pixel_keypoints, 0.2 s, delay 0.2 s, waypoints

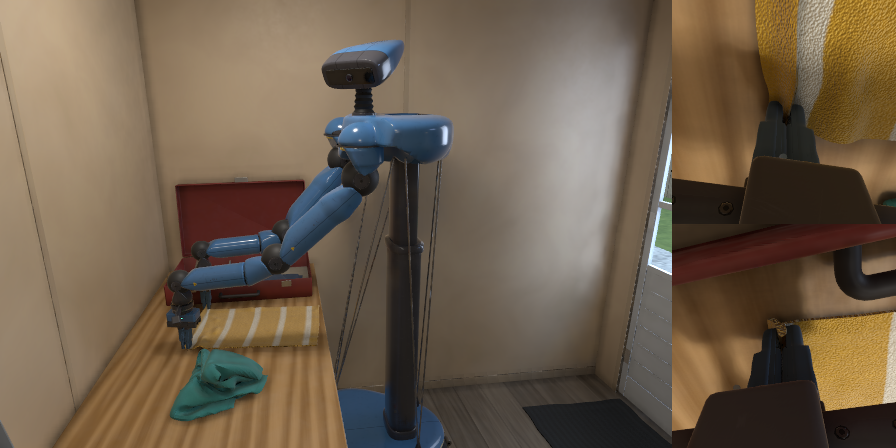R -501 315 1709, 1 96 27, 100 -4 8, 5. L -495 398 1461, 1 96 27, 100 1 -7, 4. Base. Camera 785, -2 -96 -27

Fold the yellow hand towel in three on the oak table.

R368576499369619500372619499 L349630501354679501350679500 B500500500
